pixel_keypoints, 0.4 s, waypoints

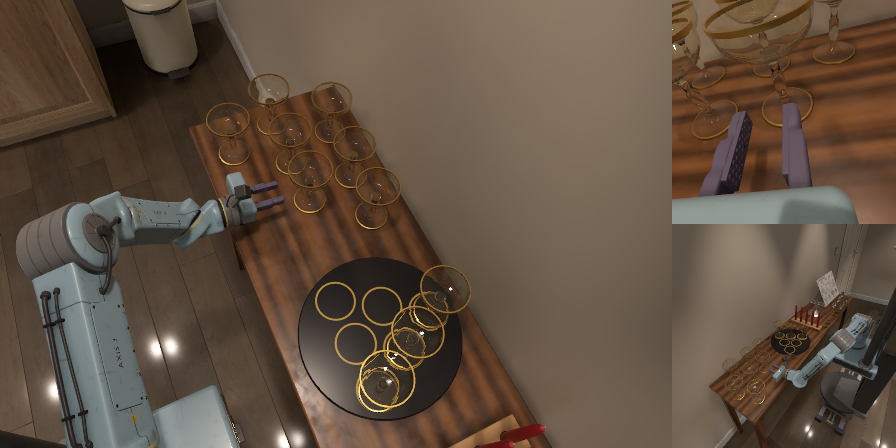R -123 -53 1063, 90 -27 35, 41 81 -41, 28. Camera 980, 6 -48 -88

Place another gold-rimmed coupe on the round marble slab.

R422463519
